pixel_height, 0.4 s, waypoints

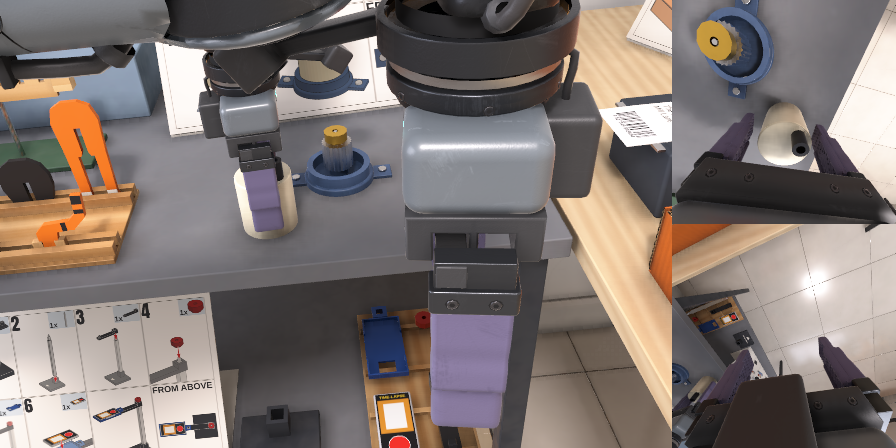R 42 230 227, 0 100 0, -12 0 -99, 94. L -103 371 556, 0 100 0, 13 0 -99, 80. Base. Camera 409, -5 60 80, 100 8 0

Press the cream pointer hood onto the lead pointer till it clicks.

R460312179 L265192038500500500460
